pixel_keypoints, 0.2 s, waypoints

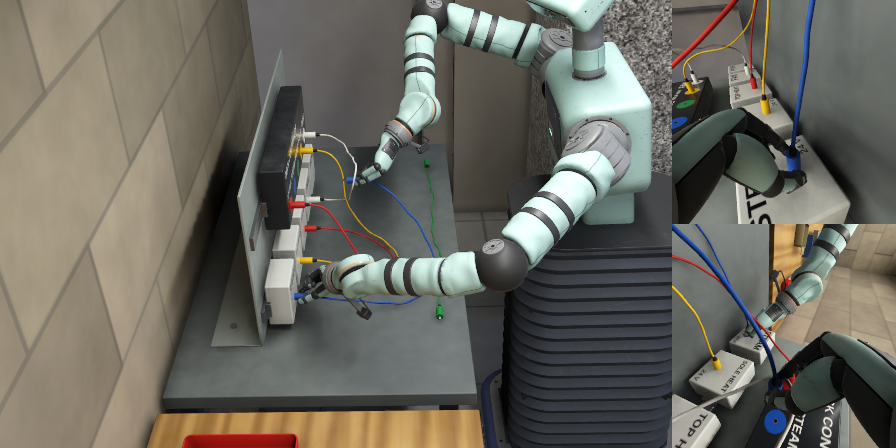R 48 -98 1799, -74 50 45, -13 55 -83, 3, tips 12 28 105, 13 50 106, 6 37 55. L -70 149 1735, -73 54 42, -7 55 -83, 11, tips 13 -22 104, 13 -56 105, 6 -37 62. Base. Camera 1117, -7 -84 -54

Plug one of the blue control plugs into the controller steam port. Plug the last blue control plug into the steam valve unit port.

R546389500505432496503438499t502515495i502486495m500500499 L508560500t500500500i500501500m500500499 B500500500
